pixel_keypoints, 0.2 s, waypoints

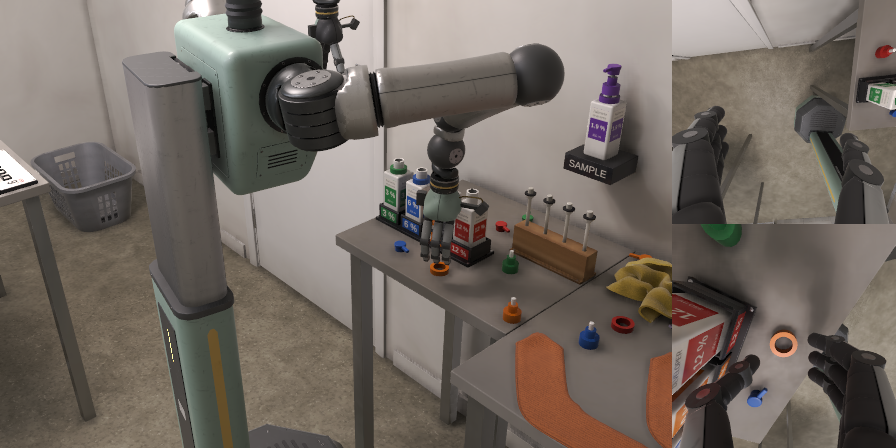R 229 53 1562, 3 87 49, -36 46 -81, 56, tips 0 -37 145, 23 35 146, 0 36 147, -23 35 146. L -18 -400 1890, 3 88 48, 48 41 -78, 126, tips 0 76 145, 23 -74 147, 0 -74 147, -23 -74 147. Base. Camera 1720, -3 -87 -48

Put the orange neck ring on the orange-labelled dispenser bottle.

R605469504606530502599552506t500504499i500498500m500497500r500498500 L491206500506284500480264500
